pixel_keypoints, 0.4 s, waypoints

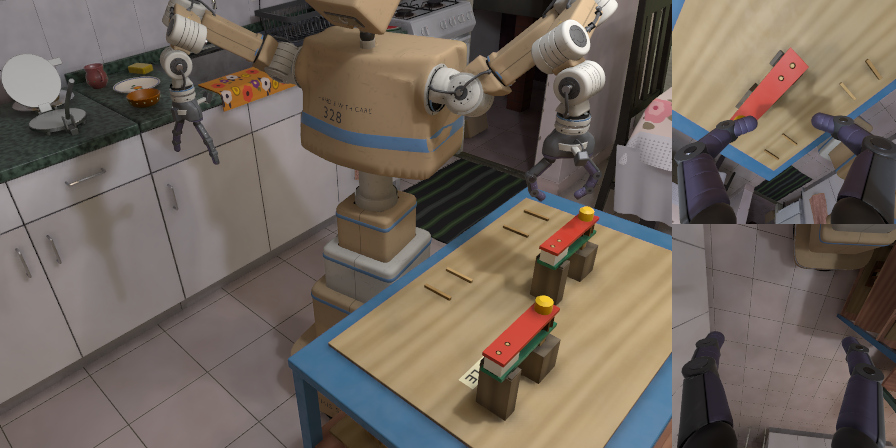R -363 -184 1445, 6 83 55, 81 28 -52, 126, tips 0 -74 146, 0 74 147. L 447 -53 1114, 7 84 54, -100 5 6, 55, tips 0 37 136, 0 -35 136. Base. Camera 1630, -6 -84 -55

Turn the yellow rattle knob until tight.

R350327500342384500379402500 L727375493697460493738457493t500500500i500500500 B500500500
